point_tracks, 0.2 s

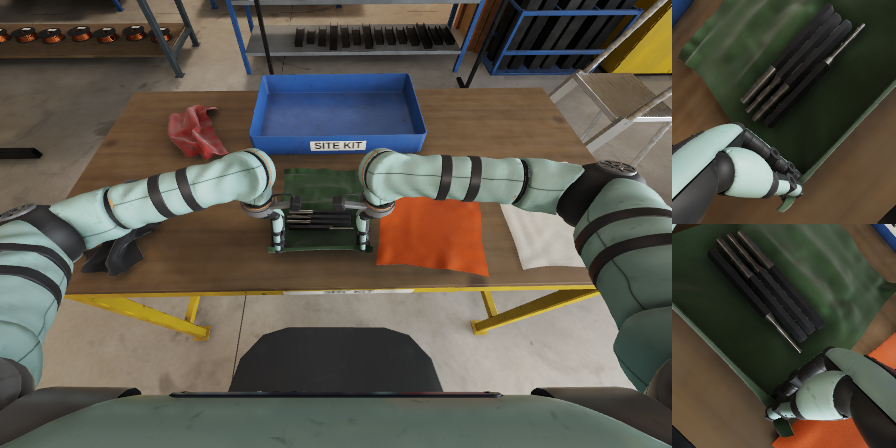R 59 50 575, -3 94 34, -4 -34 94, 0, tips 13 37 105, 18 44 106, 4 41 106. L -130 50 575, 2 94 34, 0 34 -94, 0, tips 13 -36 106, 19 -43 106, 3 -38 105. Base. Head 0 55. Camera 555, 0 -51 -86
0: (365.5, 192.6, 0.535)
1: (362.1, 247.1, 0.566)
2: (360.9, 243.3, 0.585)
3: (0.013, 0.037, 0.105)
4: (0.018, 0.044, 0.106)
5: (0.004, 0.041, 0.106)
10: (271.4, 192.9, 0.535)
11: (276.1, 247.5, 0.565)
12: (278.0, 243.7, 0.584)
13: (0.013, -0.036, 0.106)
14: (0.019, -0.043, 0.106)
15: (0.003, -0.038, 0.105)
base: (0.000, 0.000, 0.000)
head: (0.000, 0.959)

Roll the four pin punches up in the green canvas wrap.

0: (365.1, 195.9, 0.547)
1: (362.1, 249.8, 0.573)
2: (360.9, 246.4, 0.592)
3: (0.017, 0.073, 0.086)
4: (0.015, 0.022, 0.094)
5: (0.004, 0.029, 0.099)
10: (272.7, 196.6, 0.546)
11: (276.6, 250.6, 0.572)
12: (278.5, 247.2, 0.591)
13: (0.017, -0.071, 0.087)
14: (0.015, -0.021, 0.094)
15: (0.005, -0.027, 0.098)
